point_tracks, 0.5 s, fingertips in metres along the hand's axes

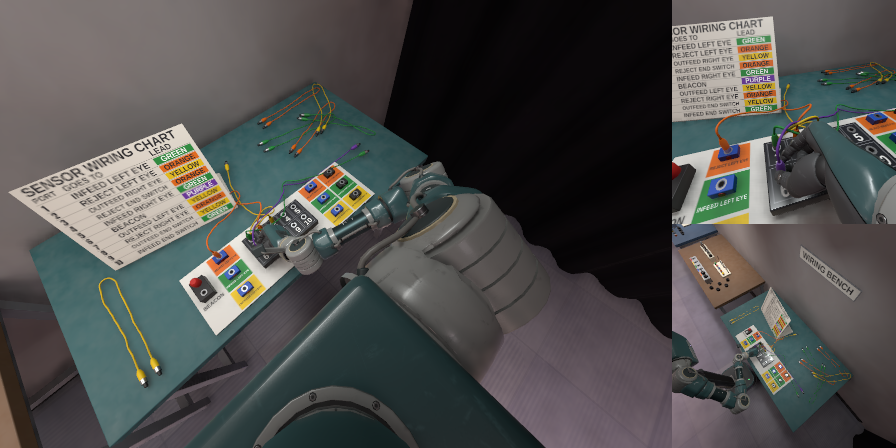R -233 73 692, -63 47 62, -25 -87 42, 1, tips 12 35 124, 16 58 126, 7 45 62, -10 44 56, -22 42 51. Base. Head -44 64. Camera 720, 0 -44 -90
0: (277.3, 228.9, 0.618)
1: (259.2, 250.0, 0.688)
2: (258.5, 243.7, 0.697)
3 thumb: (0.012, 0.035, 0.124)
4 index: (0.016, 0.058, 0.126)
5 middle: (0.007, 0.045, 0.062)
6 ring: (-0.010, 0.044, 0.056)
7 little: (-0.022, 0.042, 0.051)
base: (0.000, 0.000, 0.000)
head: (-0.770, 1.115)

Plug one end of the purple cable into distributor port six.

0: (276.5, 227.9, 0.615)
1: (258.5, 249.1, 0.685)
2: (257.8, 243.1, 0.693)
3 thumb: (0.019, 0.066, 0.111)
4 index: (0.022, 0.028, 0.111)
5 middle: (0.006, 0.045, 0.063)
6 ring: (-0.011, 0.044, 0.055)
head: (-0.769, 1.114)
